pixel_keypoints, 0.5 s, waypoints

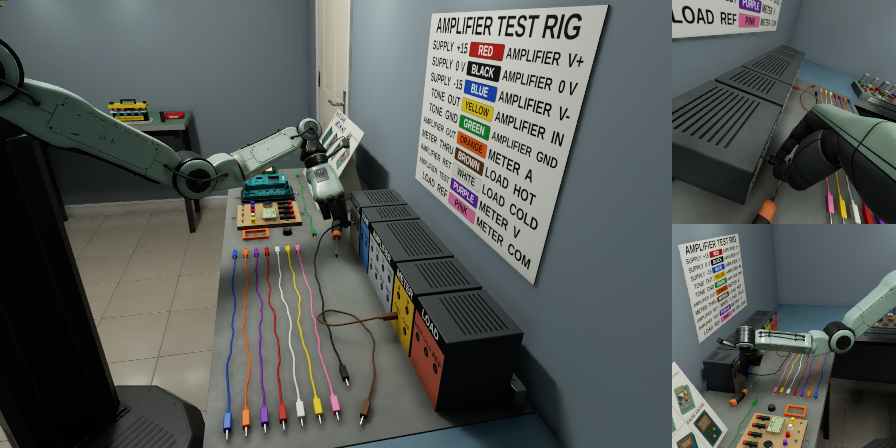R 20 -9 1132, 29 84 46, 13 44 -89, 0, tips 19 42 148, 23 67 151, 8 54 76, -13 51 67. Base. Camera 576, 1 -90 -44

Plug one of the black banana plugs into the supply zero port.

R501433502510490501511495501t504517494i502480492m500500500r500500500 B500500500
